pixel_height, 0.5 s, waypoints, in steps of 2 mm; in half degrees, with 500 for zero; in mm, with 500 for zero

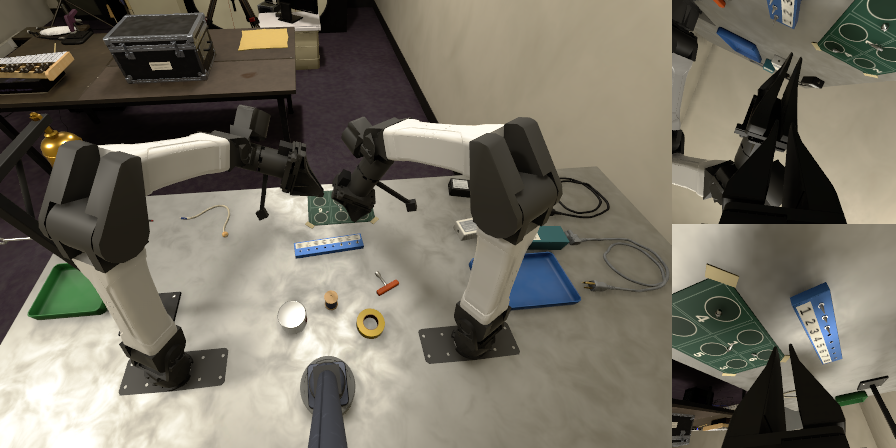R 50 576 462, -44 90 -2, -4 -5 -100, 12. L -40 496 470, 94 33 -1, -7 25 97, 12. Camera 1437, 0 80 60, 100 0 0

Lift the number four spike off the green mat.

R362205427493560475500 L322194471508506497500
